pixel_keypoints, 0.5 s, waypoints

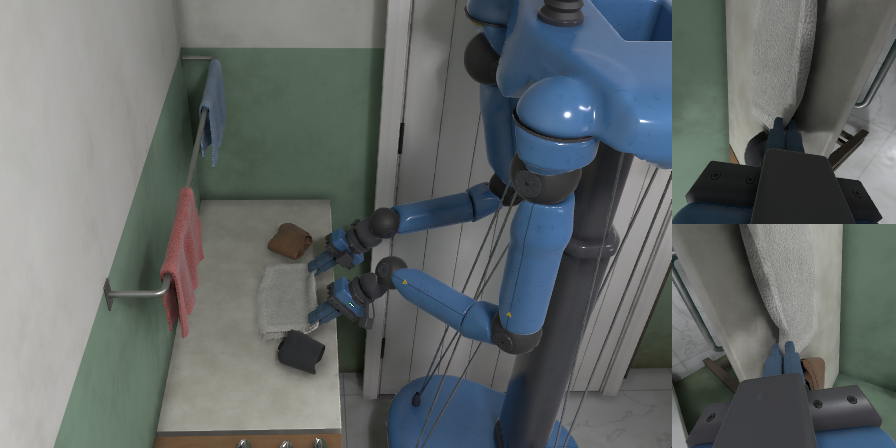R -54 112 1822, -78 51 37, -63 -60 -49, 7. L -48 223 1681, -78 51 37, 63 60 50, 5. Base. Camera 2014, 2 -79 -62

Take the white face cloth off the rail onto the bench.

R515529499481569500473557498 L517602499483646501472632497 B500500500
